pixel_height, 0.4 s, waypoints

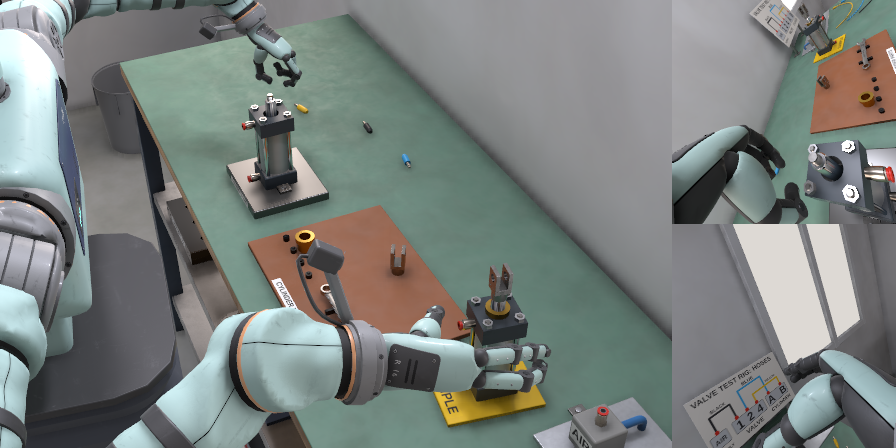R 113 575 566, 56 39 73, 80 -4 -59, 81, tips 13 -10 103, 18 89 104, 3 90 105. L -128 863 1493, 0 100 0, -92 0 38, 12, tips 14 -22 90, 14 -57 91, 5 -37 62. Base. Camera 1066, -2 62 78, 100 3 0

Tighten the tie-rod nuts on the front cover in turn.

R485334491 L279103162500500500501t500500500i500500500m500500500 B500500500
